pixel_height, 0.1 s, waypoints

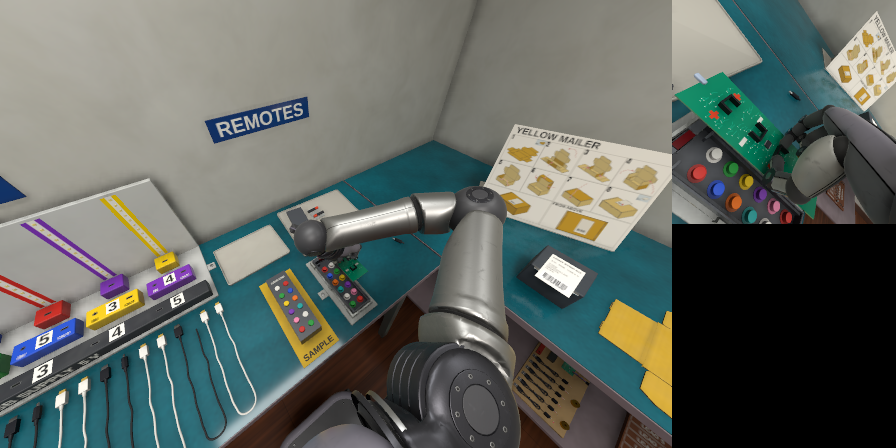R 23 511 347, -1 100 1, 81 0 59, 5, tips 14 26 90, 15 50 92, 5 38 53, -9 36 47. Base. Head -36 47. Camera 592, 0 73 68, 100 0 0

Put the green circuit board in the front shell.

R345282049499499499495t500505498i500495498m500500500r500500500 B500499500 E502500
